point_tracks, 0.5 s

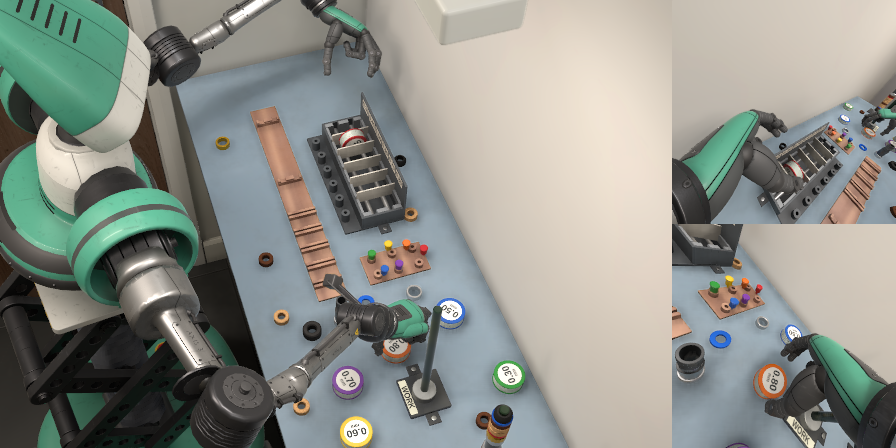R 115 211 1698, 1 59 80, 79 -50 36, 74, tips 15 2 125, 24 92 126, 6 91 125, -10 40 66, -21 39 59. L 28 -323 1908, -3 100 7, -100 -3 3, 75, tips 15 -2 125, 24 -91 126, 6 -92 126, -10 -40 66, -21 -39 59. Base. Camera 1540, 0 -60 -80
0: (399.8, 302.1, 1.601)
1: (377.1, 349.6, 1.681)
2: (415.5, 322.2, 1.715)
3: (0.015, 0.002, 0.125)
4: (0.024, 0.092, 0.126)
5: (0.006, 0.091, 0.125)
6: (-0.010, 0.040, 0.066)
7: (-0.021, 0.039, 0.059)
10: (350.3, 10.9, 1.900)
11: (325.9, 68.2, 1.909)
12: (371.0, 69.5, 1.906)
13: (0.015, -0.002, 0.125)
14: (0.024, -0.091, 0.126)
15: (0.006, -0.092, 0.126)
16: (-0.010, -0.040, 0.066)
17: (-0.021, -0.039, 0.059)
base: (0.000, 0.000, 0.000)

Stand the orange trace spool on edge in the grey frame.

0: (397.9, 310.9, 1.626)
1: (375.5, 357.3, 1.705)
2: (413.4, 330.1, 1.739)
3: (0.015, 0.002, 0.124)
4: (0.024, 0.091, 0.126)
6: (-0.009, 0.040, 0.066)
10: (350.3, 10.9, 1.900)
11: (325.9, 68.2, 1.909)
12: (371.1, 69.5, 1.907)
13: (0.015, -0.001, 0.125)
14: (0.024, -0.092, 0.125)
16: (-0.010, -0.040, 0.065)
17: (-0.021, -0.039, 0.060)
